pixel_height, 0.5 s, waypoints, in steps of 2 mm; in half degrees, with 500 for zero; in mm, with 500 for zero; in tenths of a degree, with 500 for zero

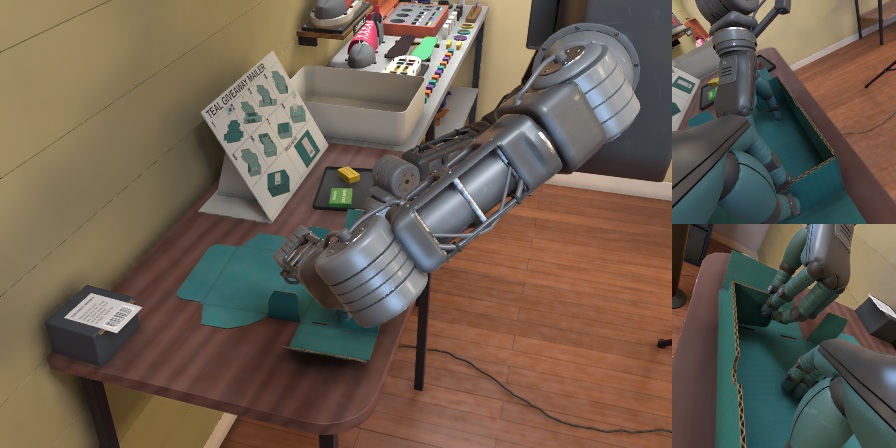R 41 880 1171, 2 100 1, -76 2 -65, 72, tips 15 4 124, 21 91 126, 4 92 125, -12 92 122. L 8 851 1041, 16 99 -4, -25 1 -97, 0, tips 16 -38 124, 21 -50 126, 4 -51 125, -12 -46 121. Base. Camera 1741, -1 54 84, 100 2 0

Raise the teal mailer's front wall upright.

R380255463505538492524t500484499i500514499m500514500r500515500 L347312443500500500500t499480492i499513495m500502498r500501500 B500500500
